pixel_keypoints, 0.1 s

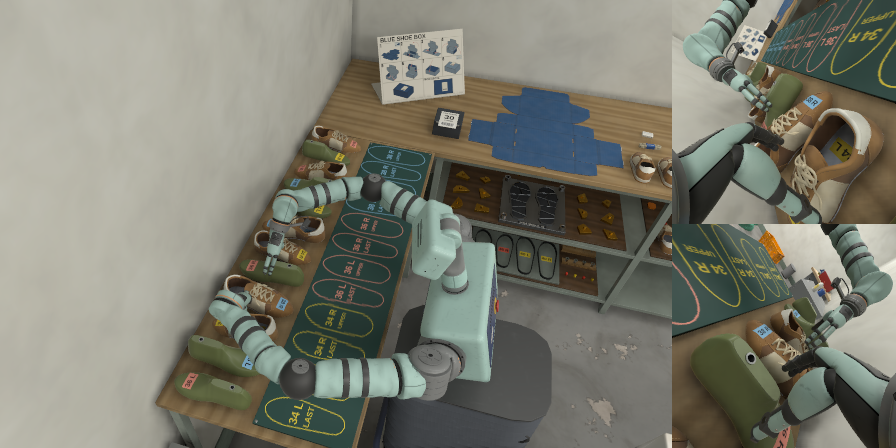R -202 123 1663, -19 65 74, -27 69 -68, 74, tips 13 -2 106, 18 83 106, 4 85 106. L -277 265 1519, -19 65 73, -26 69 -68, 81, tips 13 10 103, 18 -89 104, 3 -90 105. Base. Camera 1348, 1 -70 -72

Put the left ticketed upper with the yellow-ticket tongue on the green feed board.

R441532517443548518432584515t500494499i500503499m500501500 L409611519400664519413622517i500500500m500500500 B500500500
